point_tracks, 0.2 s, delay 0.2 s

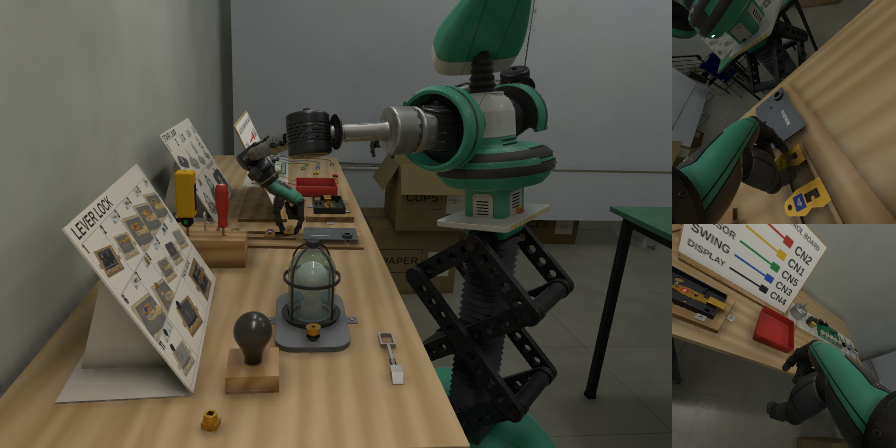R 171 -254 1880, -5 95 32, -98 -10 17, 34, tips 15 13 125, 15 80 126, 6 44 74, -10 40 66, -21 39 59. L -129 11 1431, -4 95 30, -100 -2 -5, 11, tips 15 -29 124, 15 -66 126, 6 -43 72, -10 -40 64, -21 -39 58. Base. Camera 488, 4 -95 -31
0: (384.4, 120.0, 1.842)
1: (389.4, 153.9, 1.876)
2: (374.6, 152.7, 1.885)
3: (0.015, 0.013, 0.125)
4: (0.015, 0.080, 0.126)
5: (0.006, 0.044, 0.074)
6: (-0.010, 0.040, 0.066)
7: (-0.021, 0.039, 0.059)
10: (288.9, 184.9, 1.395)
11: (282.8, 226.9, 1.430)
12: (294.1, 227.2, 1.432)
13: (0.015, -0.029, 0.124)
14: (0.015, -0.066, 0.126)
15: (0.006, -0.043, 0.072)
16: (-0.010, -0.040, 0.064)
17: (-0.021, -0.039, 0.058)
base: (0.000, 0.000, 0.000)

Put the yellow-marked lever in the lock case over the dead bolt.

0: (384.6, 120.0, 1.842)
1: (389.5, 153.8, 1.875)
2: (374.7, 152.6, 1.885)
4: (0.016, 0.081, 0.126)
6: (-0.010, 0.040, 0.065)
10: (292.5, 175.2, 1.404)
11: (288.4, 217.5, 1.438)
12: (295.5, 217.2, 1.443)
13: (0.016, -0.034, 0.123)
14: (0.016, -0.060, 0.125)
15: (0.006, -0.043, 0.068)
16: (-0.010, -0.040, 0.061)
17: (-0.020, -0.039, 0.055)
